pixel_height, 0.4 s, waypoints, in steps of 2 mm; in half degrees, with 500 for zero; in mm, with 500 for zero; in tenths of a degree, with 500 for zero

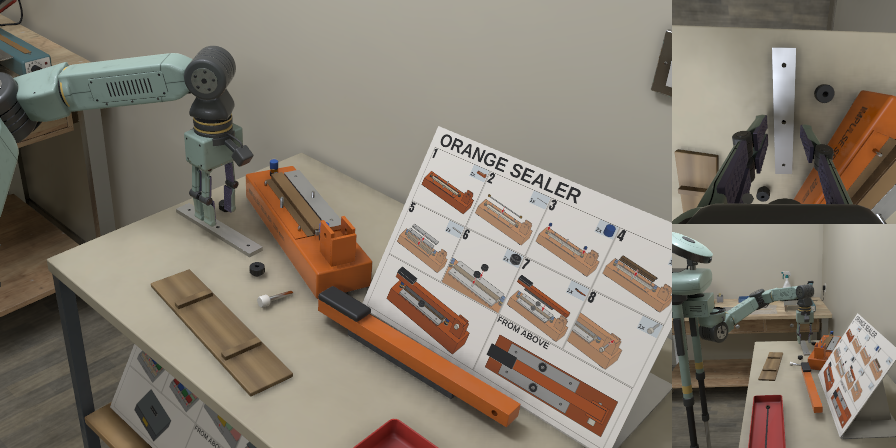R -179 739 1216, 0 100 0, 69 0 73, 42. Base. Camera 1630, 2 53 85, 100 -3 0

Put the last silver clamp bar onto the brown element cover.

R216220431500500500500 B500500500
